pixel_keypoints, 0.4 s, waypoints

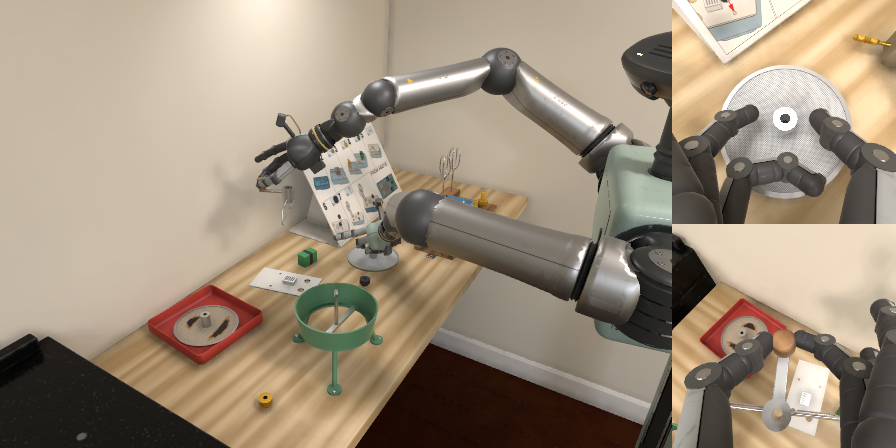R -163 -101 1158, -81 52 27, -3 -50 86, 14, tips 0 -17 144, 23 77 145, 0 15 146, -23 78 145. L 105 58 1435, -19 28 94, 98 -5 21, 43, tips 0 32 145, 23 -105 127, 0 -30 146, -23 22 98. Camera 771, -1 -88 -47

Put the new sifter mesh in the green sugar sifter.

R469387500427434505428429495t500523488i500500500m500464478r500500500 L548520505549535505524538504t500500500i500499499m500500500r500500500
